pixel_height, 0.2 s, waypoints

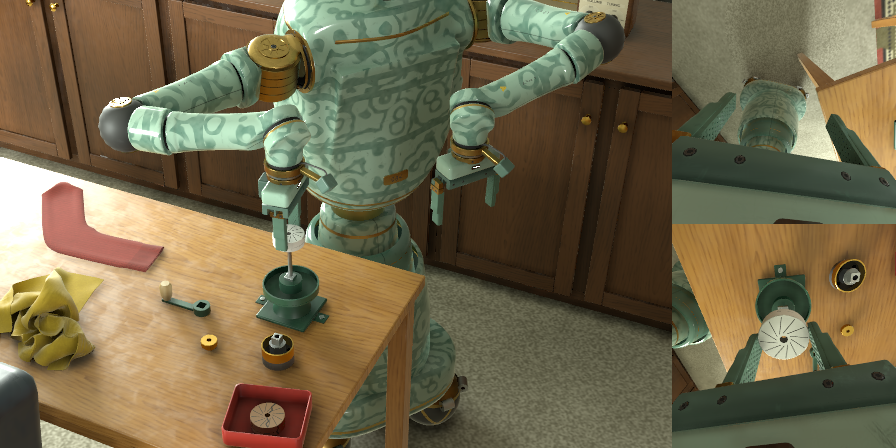R -94 1090 1476, 0 100 -1, -31 -1 -95, 56. L 232 1129 1604, 0 100 1, -87 0 -49, 110. Camera 1268, -1 59 81, 100 1 0

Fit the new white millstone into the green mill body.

R287234172500500500488
